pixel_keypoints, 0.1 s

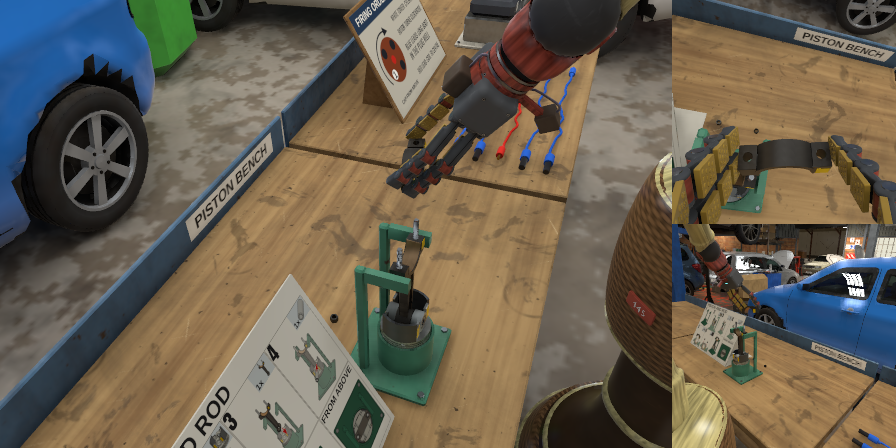R 104 -92 781, -47 42 78, 23 -79 57, 82. Base. Camera 814, -5 -76 -65

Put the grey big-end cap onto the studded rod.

R644367476567471466584404471 B500500500
